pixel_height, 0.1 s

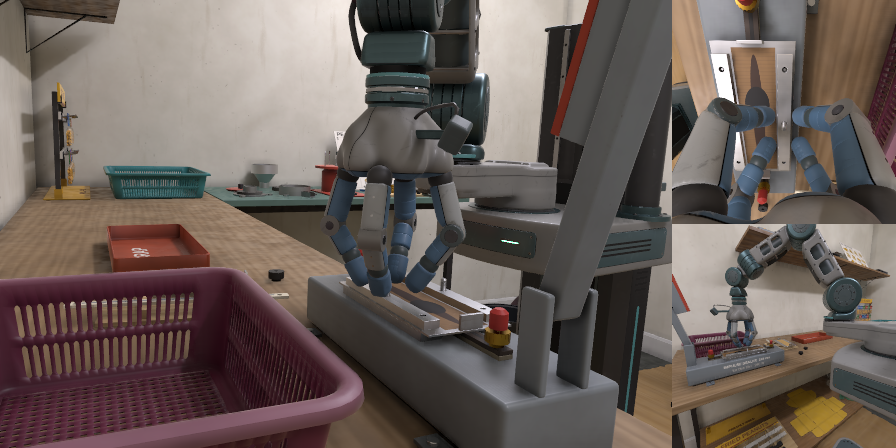R 56 128 536, 0 100 0, -93 0 36, 34, tips 0 -27 157, 26 0 158, 0 26 157, -26 0 158. Camera 230, 1 15 99, 100 -3 0

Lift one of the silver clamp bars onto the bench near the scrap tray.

R387280093500500500501i500500500m500501500r500500500
